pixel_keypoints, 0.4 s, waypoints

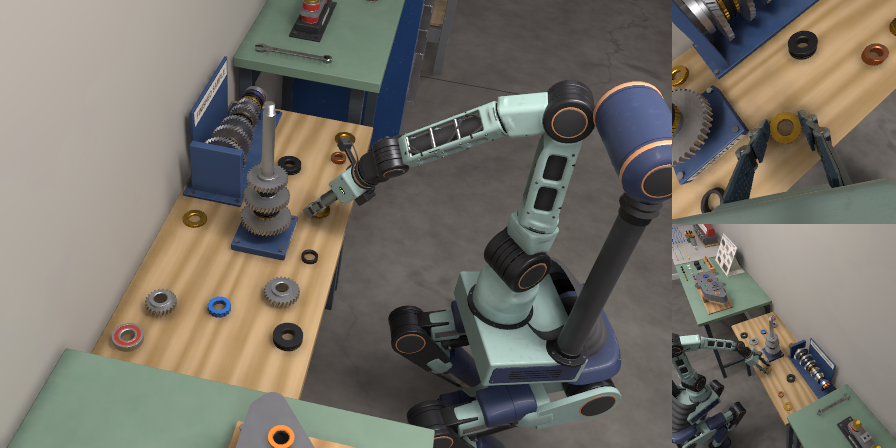R -37 -47 1682, -53 31 79, 63 -49 61, 51. Base. Camera 1136, 9 -73 -68

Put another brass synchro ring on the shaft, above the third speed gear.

R513365431472413430488392431 B500500500
